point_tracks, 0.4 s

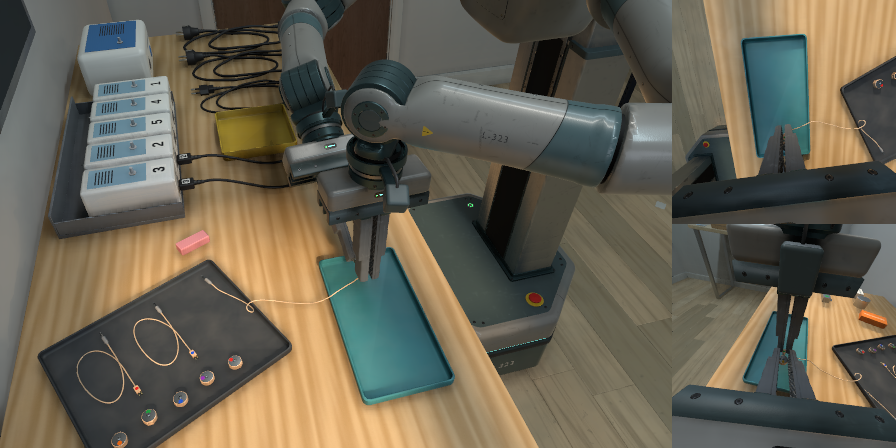R 32 36 760, 29 94 -20, -94 24 -25, 15. L 43 62 741, -2 74 67, -95 21 -25, 5. Camera 605, 0 -73 -68
0: (332.7, 171.2, 0.784)
1: (368.8, 245.4, 0.765)
2: (345.7, 251.7, 0.756)
10: (371.6, 201.2, 0.660)
11: (357.8, 269.7, 0.737)
12: (374.5, 265.6, 0.744)

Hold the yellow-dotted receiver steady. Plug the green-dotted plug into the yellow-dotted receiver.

0: (333.1, 171.5, 0.784)
1: (364.4, 247.0, 0.762)
2: (351.1, 250.7, 0.757)
10: (371.0, 200.3, 0.661)
11: (358.9, 268.1, 0.740)
12: (372.3, 264.8, 0.745)
